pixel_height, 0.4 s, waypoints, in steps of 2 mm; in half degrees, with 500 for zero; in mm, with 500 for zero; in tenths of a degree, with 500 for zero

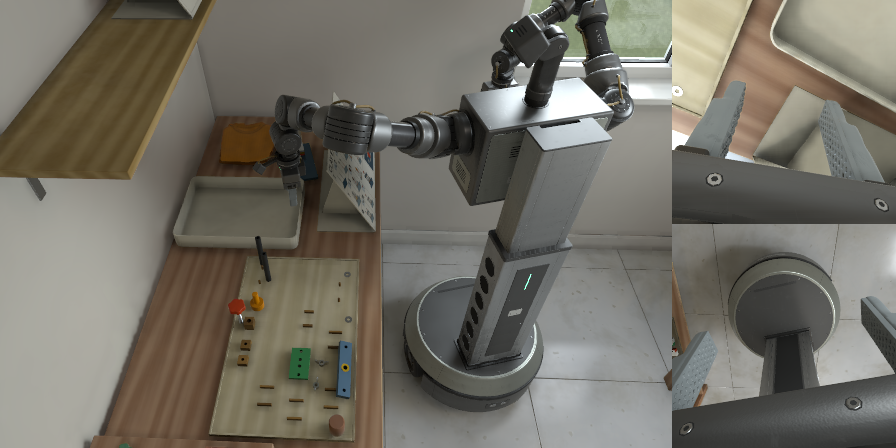R 529 1069 1514, 0 100 0, 98 0 22, 110. L -151 1040 1091, -1 100 0, -22 0 98, 57. Base. Camera 2063, -2 73 68, 100 2 0

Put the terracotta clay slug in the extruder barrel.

R493112497500500500500 L291240493500498500500
